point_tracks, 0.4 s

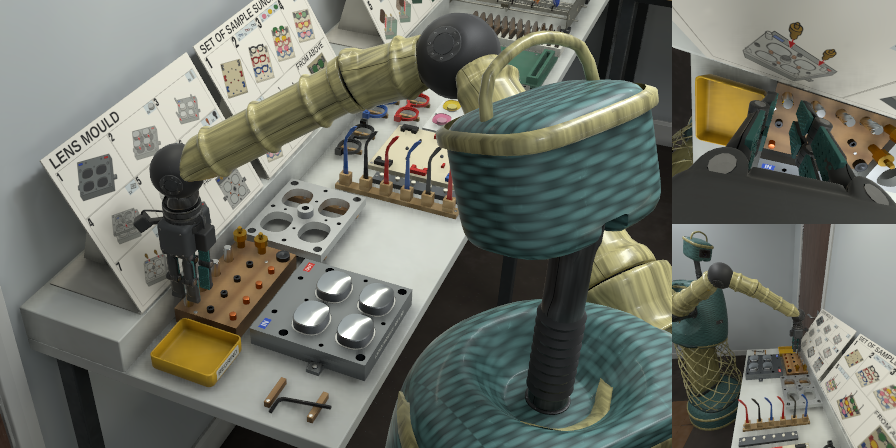R -247 102 1612, 1 80 59, 41 -54 73, 28. Base. Camera 1115, -1 -81 -59
0: (183.8, 226.5, 1.541)
1: (183.5, 291.0, 1.595)
2: (198.1, 274.6, 1.630)
base: (0.000, 0.000, 0.000)

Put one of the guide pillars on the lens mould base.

0: (185.9, 235.2, 1.553)
1: (185.5, 298.9, 1.607)
2: (200.2, 282.5, 1.642)
